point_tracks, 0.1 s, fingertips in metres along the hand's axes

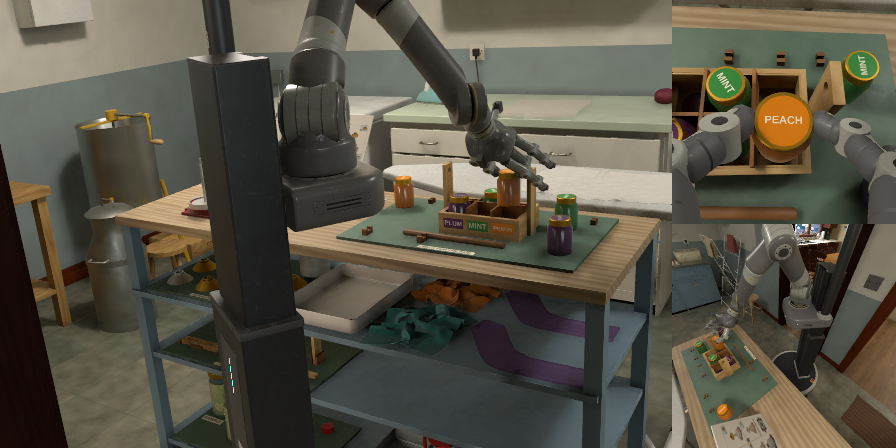R 412 -127 1797, 48 46 74, 80 11 -59, 40, tips 0 -33 175, 30 95 176, 0 30 177, -30 94 176. Base. Camera 645, -8 -95 -31
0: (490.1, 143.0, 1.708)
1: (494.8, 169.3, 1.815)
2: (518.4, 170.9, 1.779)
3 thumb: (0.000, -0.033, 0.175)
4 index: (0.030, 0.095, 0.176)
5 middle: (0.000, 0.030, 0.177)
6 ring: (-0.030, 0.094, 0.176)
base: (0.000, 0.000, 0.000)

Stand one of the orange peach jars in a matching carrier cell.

0: (490.3, 145.1, 1.709)
1: (497.8, 171.4, 1.812)
2: (515.6, 172.7, 1.785)
3 thumb: (0.000, -0.013, 0.169)
4 index: (0.030, 0.095, 0.177)
5 middle: (0.000, 0.000, 0.166)
6 ring: (-0.030, 0.094, 0.177)
